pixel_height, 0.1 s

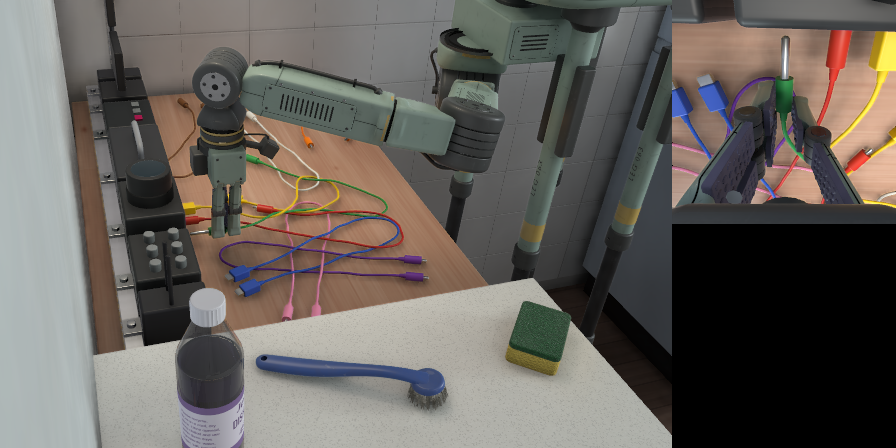R -133 656 957, 0 100 0, -35 0 94, 12. Base. Camera 714, 4 56 83, 100 -7 0

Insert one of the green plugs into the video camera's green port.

R221221057500500500488 B500500500
